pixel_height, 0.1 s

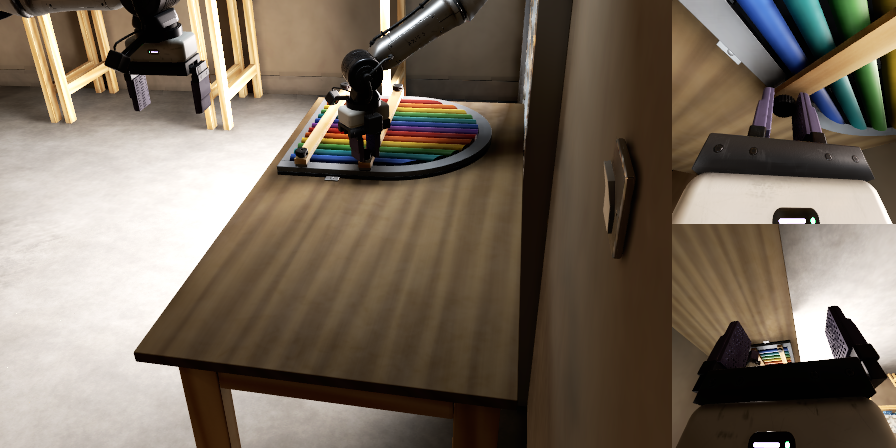R -280 371 1041, 0 100 0, -97 0 24, 94. L 27 609 1337, 0 100 0, 88 0 48, 26. Base. Camera 669, -3 50 86, 100 6 0

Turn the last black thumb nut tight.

R171100298 L364150059500515500491
